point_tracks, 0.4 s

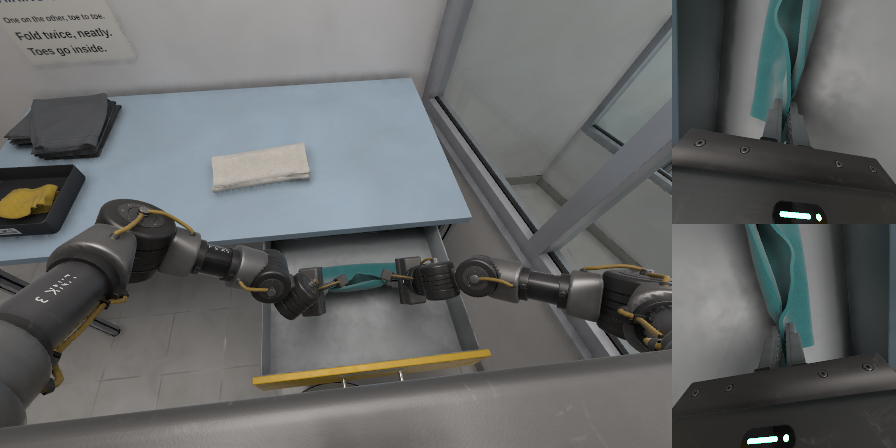R 152 154 848, -32 17 93, -9 -98 15, 7. L -35 173 836, 23 12 97, 10 98 -14, 8. Base. Head -6 56. Camera 1531, 0 -56 -83
0: (414.8, 279.2, 0.736)
1: (390.9, 284.2, 0.846)
2: (389.7, 274.1, 0.850)
10: (308.3, 291.1, 0.720)
11: (322.7, 292.1, 0.834)
12: (321.7, 281.7, 0.838)
base: (0.000, 0.000, 0.000)
head: (-0.104, 0.979)

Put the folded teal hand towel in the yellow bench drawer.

0: (415.8, 294.5, 0.739)
1: (391.7, 296.5, 0.849)
2: (390.6, 287.0, 0.853)
10: (309.5, 306.3, 0.724)
11: (323.6, 303.8, 0.838)
12: (322.8, 294.3, 0.841)
